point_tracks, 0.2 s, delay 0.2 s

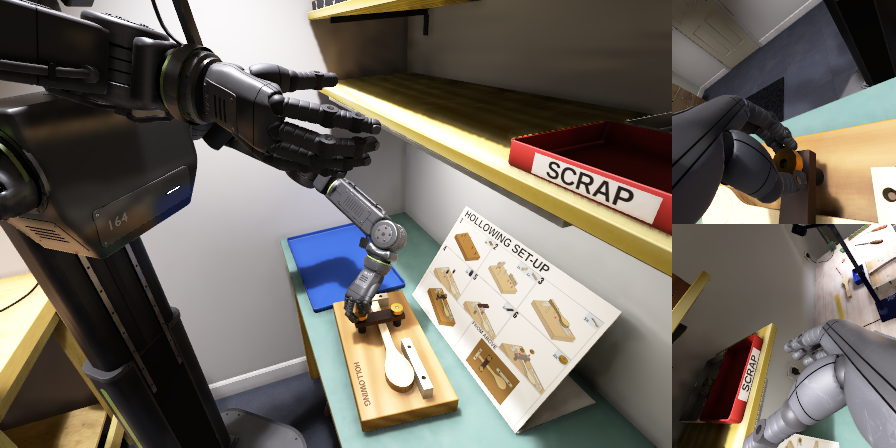R 8 -104 298, 93 -10 35, 32 69 -66, 81, tips 13 -10 103, 18 89 104, 3 90 105, -11 90 102, -24 88 86. L 57 214 833, 9 87 49, 75 -38 55, 21, tips 13 -23 104, 20 -54 105, 6 -58 105, -8 -35 47, -18 -35 43. Base. Camera 703, -8 -87 -49
0: (195.6, 99.3, 0.256)
1: (326.9, 78.6, 0.331)
2: (366.3, 132.3, 0.265)
3: (0.013, -0.010, 0.103)
4: (0.018, 0.089, 0.104)
5: (0.003, 0.090, 0.105)
6: (-0.011, 0.090, 0.102)
7: (-0.024, 0.088, 0.086)
10: (355.8, 271.6, 0.775)
11: (364.5, 307.0, 0.844)
12: (352.5, 315.8, 0.822)
13: (0.013, -0.023, 0.104)
14: (0.020, -0.054, 0.105)
15: (0.006, -0.058, 0.105)
16: (-0.008, -0.035, 0.047)
17: (-0.018, -0.035, 0.043)
base: (0.000, 0.000, 0.000)

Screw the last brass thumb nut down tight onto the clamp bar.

0: (196.2, 100.2, 0.256)
1: (327.7, 79.1, 0.330)
2: (367.4, 133.1, 0.264)
10: (356.7, 272.4, 0.770)
11: (361.8, 305.3, 0.849)
12: (358.2, 319.3, 0.809)
13: (0.013, -0.019, 0.104)
14: (0.021, -0.058, 0.105)
15: (0.006, -0.062, 0.105)
16: (-0.008, -0.034, 0.048)
17: (-0.018, -0.034, 0.043)
